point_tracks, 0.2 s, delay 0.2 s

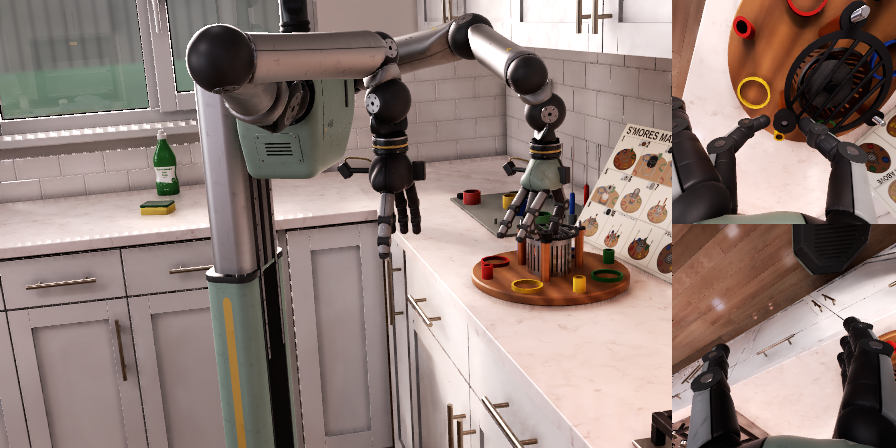R 101 22 1381, 6 96 26, 30 -26 92, 126, tips 0 -75 145, 23 74 147, 0 74 147, -23 74 147. L 415 11 1586, 7 96 26, 79 -21 57, 32, tips 0 26 145, 23 -103 129, 0 -24 147, -23 -102 129. Base. Camera 573, -7 -96 -26
0: (390.4, 167.3, 1.350)
1: (383.4, 248.1, 1.314)
2: (403.0, 224.5, 1.448)
3: (0.000, -0.075, 0.145)
4: (0.023, 0.074, 0.147)
5: (0.000, 0.074, 0.147)
6: (-0.023, 0.074, 0.147)
10: (544.4, 169.3, 1.555)
11: (553.0, 226.0, 1.601)
12: (536.0, 231.6, 1.571)
13: (0.000, 0.026, 0.145)
14: (0.023, -0.103, 0.129)
15: (0.000, -0.024, 0.147)
16: (-0.023, -0.102, 0.129)
base: (0.000, 0.000, 0.000)

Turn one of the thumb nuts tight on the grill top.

0: (390.4, 167.5, 1.350)
1: (383.4, 248.3, 1.314)
2: (403.0, 224.7, 1.448)
10: (545.3, 169.3, 1.555)
11: (541.7, 225.3, 1.611)
12: (548.5, 232.4, 1.561)
14: (0.023, -0.102, 0.129)
16: (-0.023, -0.103, 0.129)
